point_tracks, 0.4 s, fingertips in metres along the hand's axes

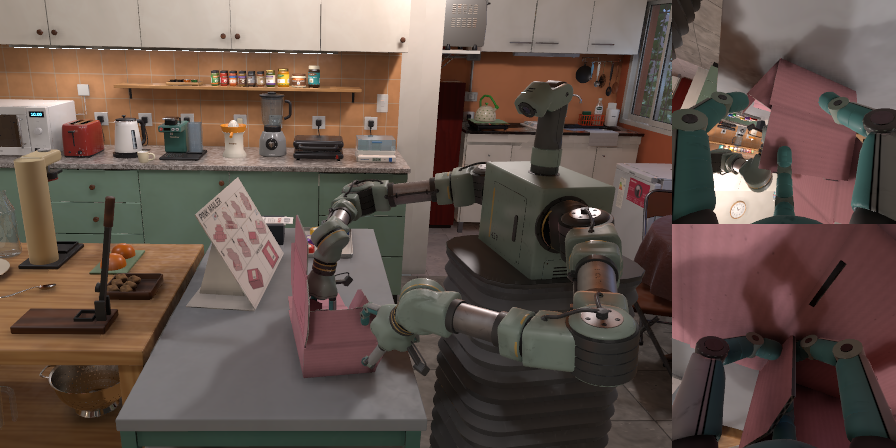R -61 258 1429, -20 94 27, 14 30 -94, 0, tips 0 -11 131, 5 4 131, -6 4 131. L 86 242 1151, -26 43 86, -49 71 -50, 79, tips 0 48 147, 42 -24 147, -41 -23 147. Base. Camera 693, 2 -95 -31
0: (320.1, 281.1, 1.396)
1: (310.8, 322.0, 1.438)
2: (311.6, 325.7, 1.419)
3 thumb: (0.000, -0.011, 0.131)
4 index: (0.005, 0.004, 0.131)
5 middle: (-0.006, 0.004, 0.131)
10: (397.2, 324.1, 1.047)
11: (365.5, 360.2, 1.126)
12: (387.2, 320.7, 1.176)
13 thumb: (0.000, 0.048, 0.147)
14 index: (0.042, -0.024, 0.147)
15 middle: (-0.041, -0.023, 0.147)
base: (0.000, 0.000, 0.000)

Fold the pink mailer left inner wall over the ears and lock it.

0: (319.8, 287.1, 1.401)
1: (310.7, 326.7, 1.449)
2: (311.9, 332.4, 1.420)
3 thumb: (0.000, 0.007, 0.119)
4 index: (-0.014, -0.008, 0.110)
5 middle: (0.014, -0.009, 0.111)
10: (403.0, 326.5, 1.096)
11: (361.9, 357.4, 1.167)
12: (387.7, 324.1, 1.224)
13 thumb: (0.000, 0.047, 0.146)
15 middle: (-0.042, -0.025, 0.147)
